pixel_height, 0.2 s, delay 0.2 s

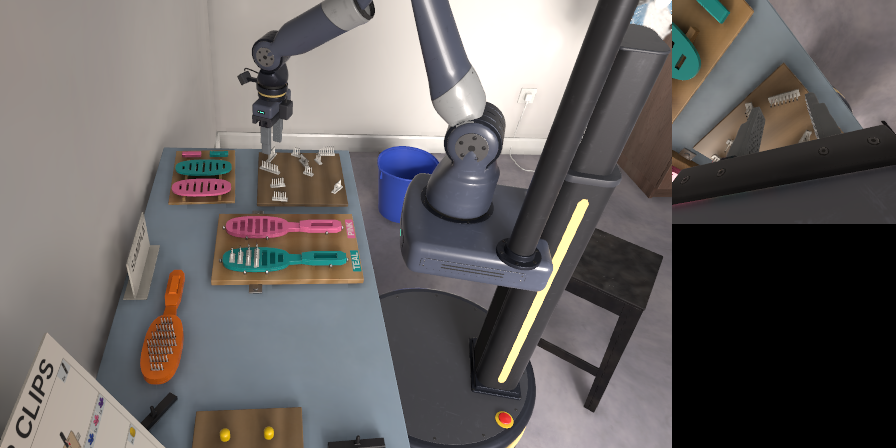R -102 665 1105, 0 100 0, 33 0 94, 51. Base. Camera 717, 5 63 77, 100 -8 0

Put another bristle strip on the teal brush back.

R271149033500500500492 B500500500
